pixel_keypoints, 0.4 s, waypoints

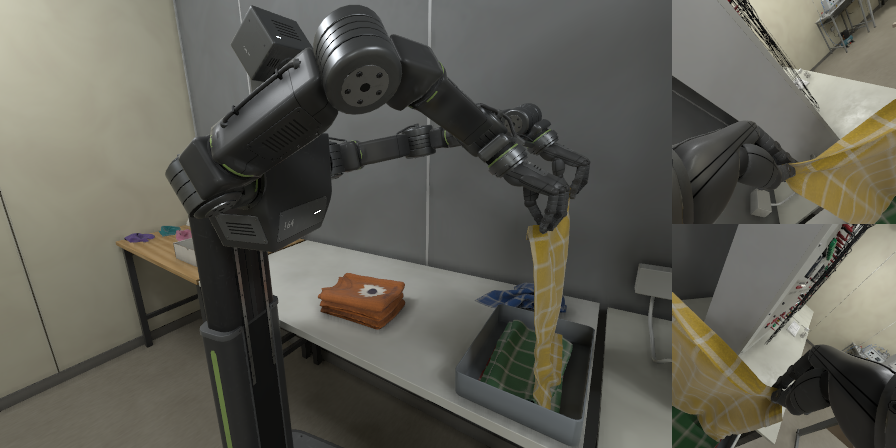R 366 2 561, 16 96 23, 78 2 -63, 0, tips 14 35 104, 18 45 106, 2 38 105, -11 39 102, -23 40 92. L 526 -68 721, 13 97 19, -76 -3 65, 0, tips 14 -38 103, 18 -44 106, 4 -37 105, -11 -38 102, -23 -40 91. Base. Camera 547, -6 -97 -25

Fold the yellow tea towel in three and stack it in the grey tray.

R678430563673525560686526561t503527484i497479490m502493495r500501500l500501500 L706399554699475554713475550t503475486i497519491m501508495r500500500 B500500500
